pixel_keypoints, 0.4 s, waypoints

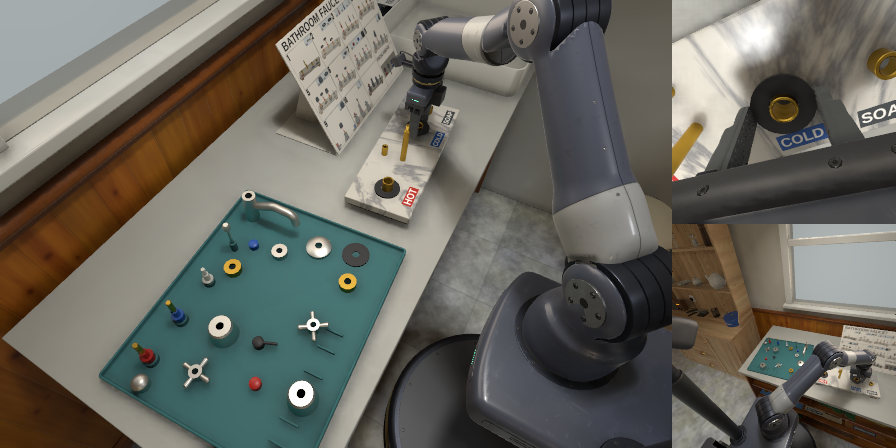R 204 -246 1019, 2 60 80, 51 -70 51, 57. Base. Camera 749, -2 -59 -81

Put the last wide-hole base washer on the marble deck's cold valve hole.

R588293509575367511586343505 B500500500
